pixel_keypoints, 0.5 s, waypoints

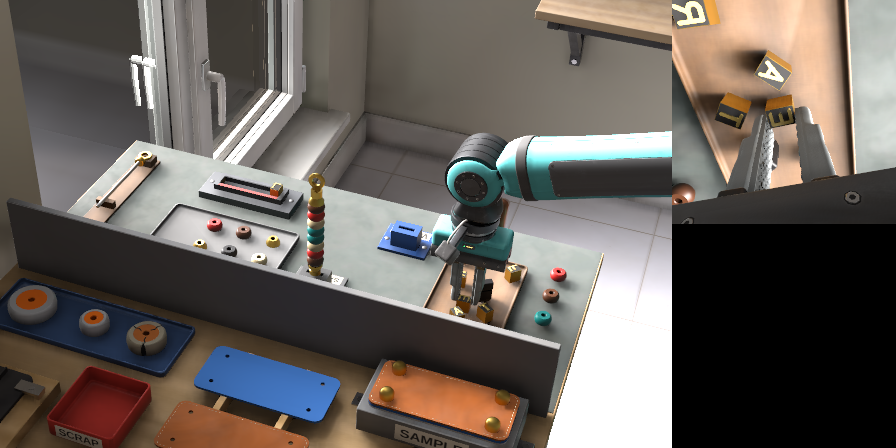R 196 104 1686, -2 80 60, -94 -22 25, 19. Base. Camera 1127, 3 -80 -60

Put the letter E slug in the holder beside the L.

R636464484639565485617559483 B500500500
